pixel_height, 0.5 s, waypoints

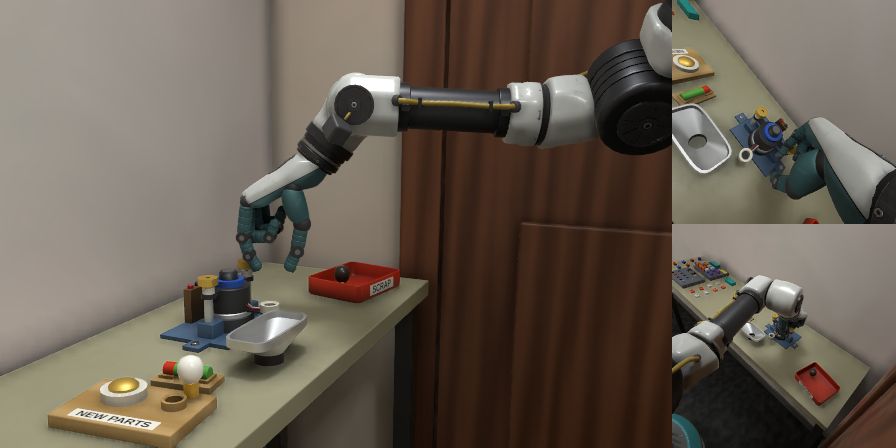R -80 202 835, -1 100 0, -100 -1 6, 16, tips 15 24 124, 16 67 125, 7 45 73, -10 40 65, -21 39 60. Base. Camera 284, 0 18 98, 100 0 0

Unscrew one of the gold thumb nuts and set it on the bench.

R265256081500511499499t500500500i499501500m500499501r500500501l500500500 B500500500
